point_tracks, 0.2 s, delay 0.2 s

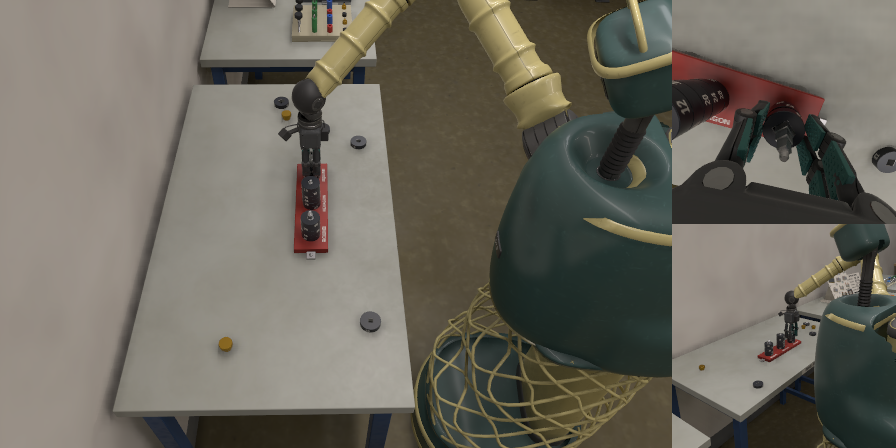R -70 -174 1550, -1 64 77, -2 -77 64, 48. Base. Camera 1153, 1 -64 -77
0: (309.2, 129.4, 1.458)
1: (310.4, 170.3, 1.528)
2: (310.6, 153.6, 1.572)
base: (0.000, 0.000, 0.000)

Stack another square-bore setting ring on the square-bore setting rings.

0: (309.3, 131.6, 1.464)
1: (310.4, 171.0, 1.538)
2: (310.5, 156.7, 1.575)
